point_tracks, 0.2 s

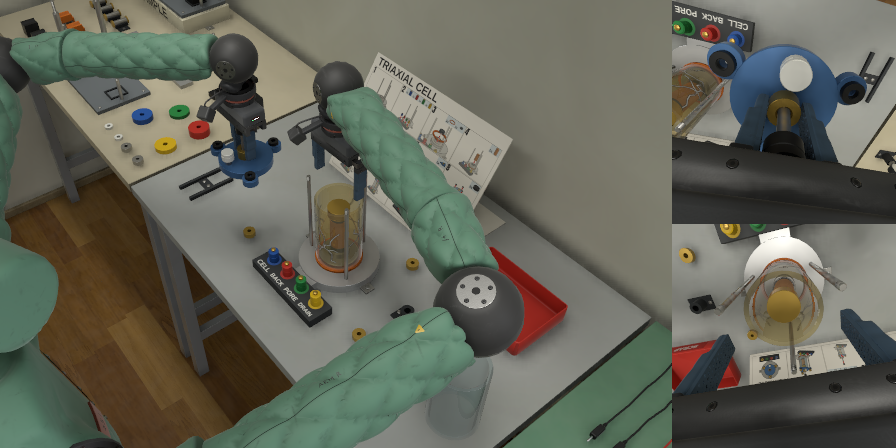R 5 -90 1373, 1 71 70, -63 -54 55, 110. L -184 -152 1427, 0 71 70, -61 -55 56, 32. Base. Camera 1151, -1 -71 -71
0: (337.6, 126.9, 1.289)
1: (359.5, 194.0, 1.337)
2: (317.1, 160.2, 1.409)
10: (237.8, 98.2, 1.342)
11: (237.0, 141.5, 1.441)
12: (250.7, 154.2, 1.412)
base: (0.000, 0.000, 0.000)

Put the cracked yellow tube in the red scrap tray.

0: (337.2, 142.9, 1.315)
1: (358.3, 208.3, 1.363)
2: (318.0, 173.7, 1.436)
10: (237.8, 96.7, 1.339)
11: (241.0, 144.0, 1.429)
12: (246.5, 149.0, 1.418)
